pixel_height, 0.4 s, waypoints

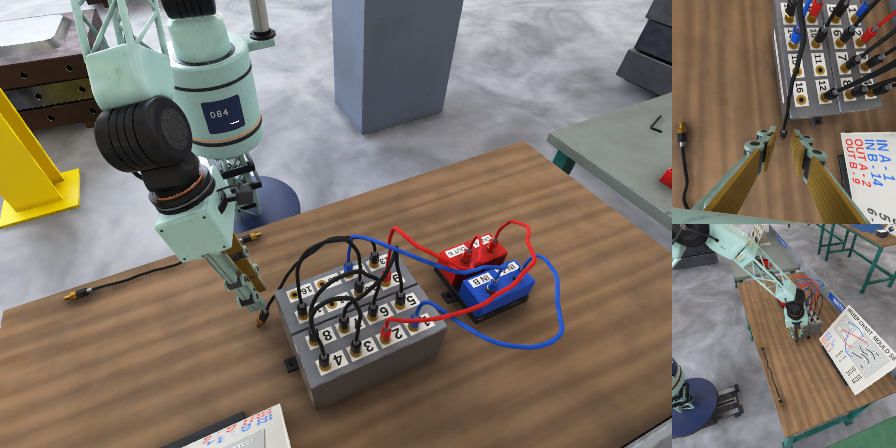R -170 614 401, 24 97 -7, 14 -11 -98, 30. Base. Camera 721, -2 73 68, 100 3 0

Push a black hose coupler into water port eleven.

R258309053495496508500 B500500500
